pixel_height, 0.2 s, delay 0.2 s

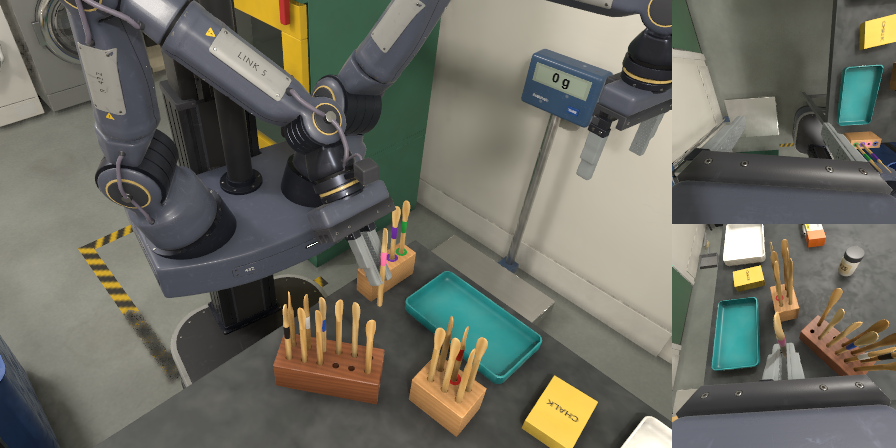R 60 537 504, 40 76 -51, -78 -1 -62, 7. L 408 433 641, 0 100 0, -85 0 -52, 110. Camera 666, 0 66 75, 100 0 0

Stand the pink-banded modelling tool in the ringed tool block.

R381240135500437500493 L612156233500500500500
